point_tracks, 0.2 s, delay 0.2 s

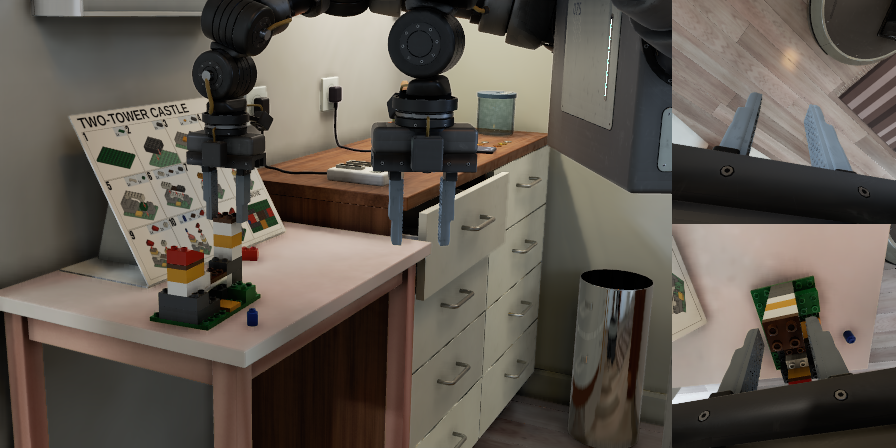R -165 -17 1357, -1 97 23, 92 10 -37, 41. L 94 10 994, -1 97 24, 100 1 2, 41. Base. Camera 441, 1 -97 -24
0: (224.9, 133.0, 1.329)
1: (208.7, 209.7, 1.369)
2: (243.8, 213.6, 1.346)
10: (423.2, 124.7, 0.966)
11: (446.7, 232.5, 0.995)
12: (391.7, 232.0, 0.994)
base: (0.000, 0.000, 0.000)

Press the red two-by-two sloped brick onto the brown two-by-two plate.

0: (233.9, 118.2, 1.349)
1: (217.3, 194.4, 1.388)
2: (252.7, 197.7, 1.367)
10: (423.3, 124.8, 0.966)
11: (446.7, 232.6, 0.995)
12: (391.8, 232.2, 0.994)
